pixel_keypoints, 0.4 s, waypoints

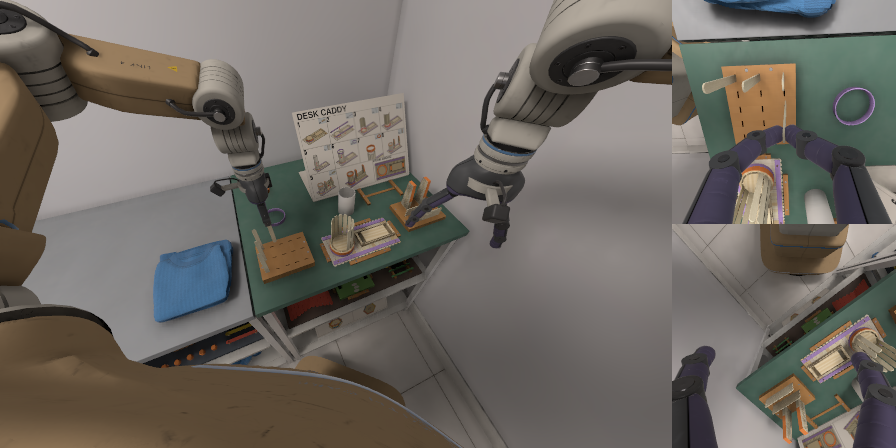R 211 13 407, 0 64 77, -95 -24 21, 126, tips 0 -74 146, 0 74 147. L -181 -14 586, 0 64 77, -39 -71 59, 0, tips 0 7 145, 0 -6 146. Base. Head 19 50. Camera 588, 0 -64 -77

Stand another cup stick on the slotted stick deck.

R649430500i500500500 L487443480489494482489502480t500490495i500514493 B500500500 E500500
